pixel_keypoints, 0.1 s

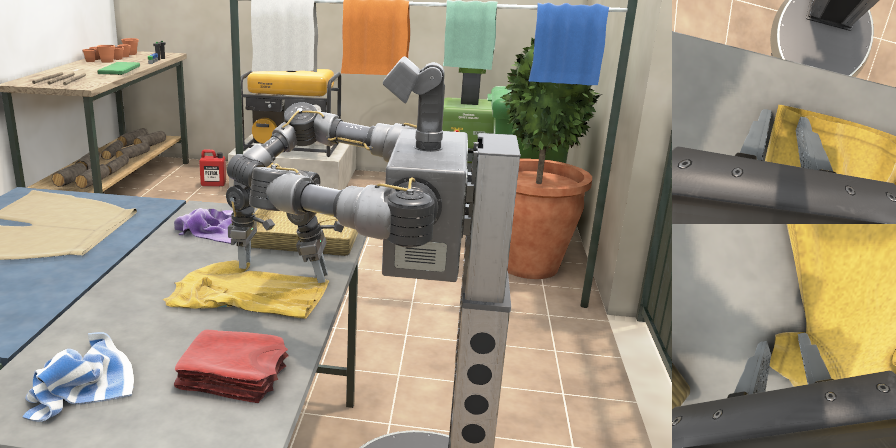R -271 111 2138, -2 93 37, -18 36 -91, 34. L -39 147 2067, 25 90 36, -17 40 -90, 32. Base. Camera 923, 1 -93 -37

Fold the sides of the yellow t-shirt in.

R407501501411551501406563501 L474521501484582501487569501 B500500500
